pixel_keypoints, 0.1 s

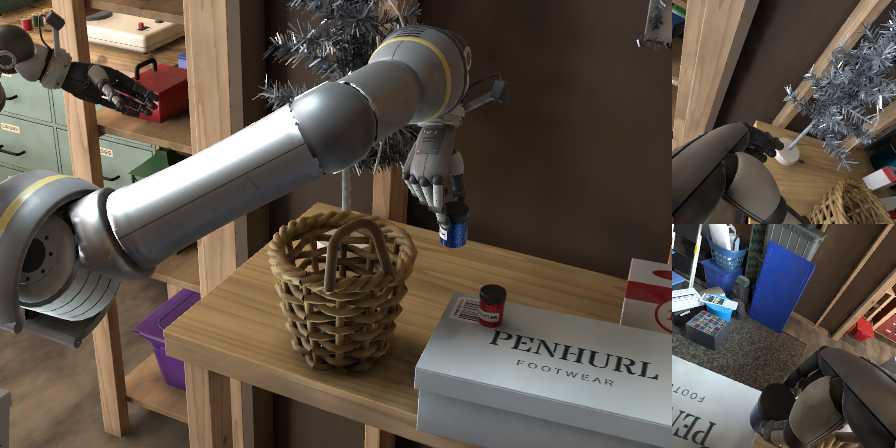R 152 -14 1317, 29 84 46, -49 55 -67, 19, tips 14 17 104, 13 60 106, 5 37 53, -8 35 47, -18 35 43. L -309 -191 1557, 80 55 -21, -35 16 -92, 81, tips 13 10 103, 18 -89 104, 3 -89 105, -11 -90 102, -24 -88 86. Camera 915, 1 -88 -47

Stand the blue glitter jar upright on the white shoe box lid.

R611425504636537497628552506t501512498i501488498m500500500r500500500l500499501 L243256499
